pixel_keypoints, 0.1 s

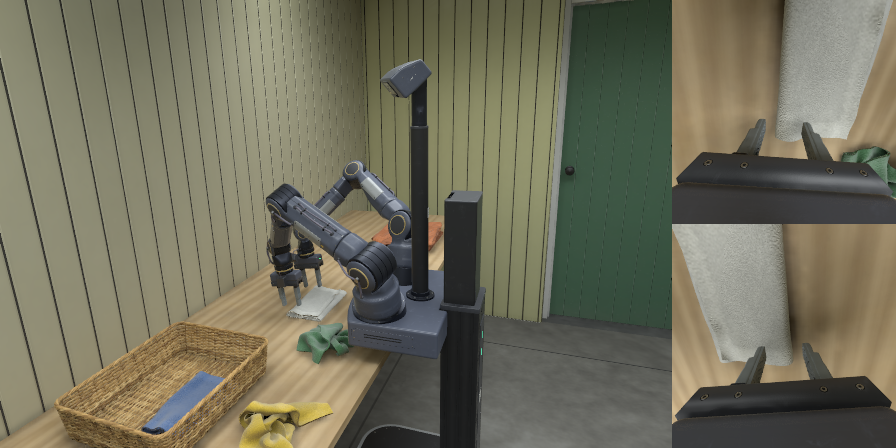R -95 242 1958, 18 96 22, -90 7 43, 52. L -165 291 1797, 18 96 22, 90 -7 -42, 52. Base. Camera 1612, -5 -96 -28

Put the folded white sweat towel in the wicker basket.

R470549501484590501468591501 L450574501463619502447619501 B500500500
